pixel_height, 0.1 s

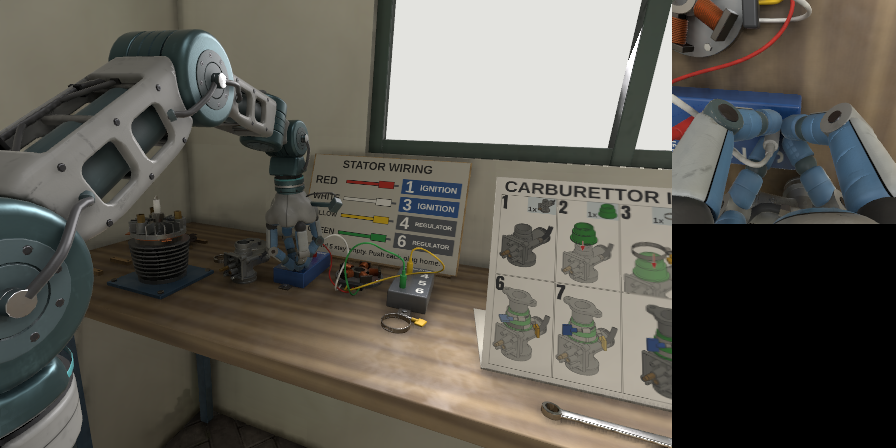R -74 263 689, 9 99 9, -90 12 -42, 8, tips 0 -16 157, 10 0 155, 0 11 155, -20 0 157. Base. Camera 316, 1 25 97, 100 -4 0

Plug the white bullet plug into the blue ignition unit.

R295265046502500499492t500509496i492500496m500491496r516500493 B500500500
